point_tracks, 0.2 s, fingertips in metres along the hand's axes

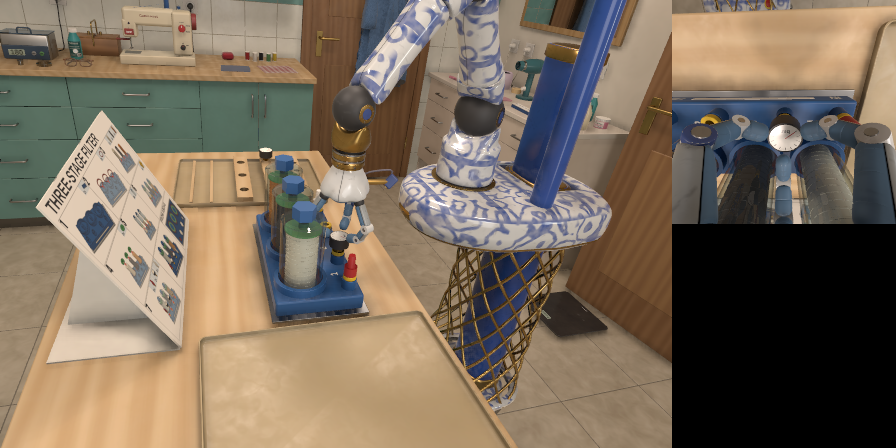R 7 23 888, -9 87 49, -27 45 -85, 39, tips 0 -27 132, 24 14 132, -24 13 132. Base. Camera 552, 9 -87 -49
0: (345.0, 178.6, 0.830)
1: (342.5, 227.8, 0.913)
2: (334.6, 241.9, 0.863)
3 thumb: (0.000, -0.027, 0.132)
4 index: (0.024, 0.014, 0.132)
5 middle: (-0.024, 0.013, 0.132)
base: (0.000, 0.000, 0.000)

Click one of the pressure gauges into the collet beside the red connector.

0: (353.8, 166.0, 0.835)
1: (351.1, 215.3, 0.921)
2: (342.7, 230.3, 0.865)
3 thumb: (0.000, -0.031, 0.132)
4 index: (0.027, 0.015, 0.132)
5 middle: (-0.026, 0.014, 0.131)
